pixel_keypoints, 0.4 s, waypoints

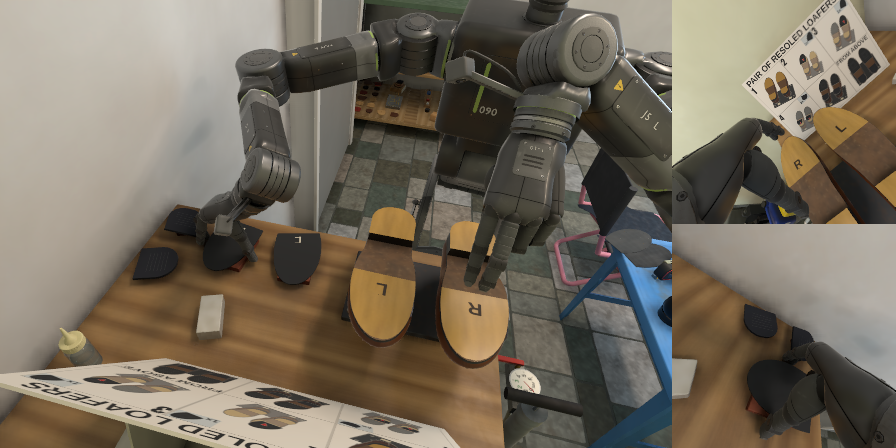R -208 42 744, -4 71 70, -91 -32 27, 96, tips 15 -10 124, 24 103 125, 7 103 126, -9 40 66, -21 39 59. L 182 25 482, -4 71 70, 36 -64 68, 96, tips 15 12 123, 23 -106 124, 6 -106 125, -10 -40 66, -21 -39 60. Base. Camera 578, 4 -71 -70

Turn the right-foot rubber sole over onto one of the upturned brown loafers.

R380460500415546502368518498t500507501i500494500m500494500r500500500l500500500 L681410500t500500500i500500500m500500500r500500500l500500501 B500500500
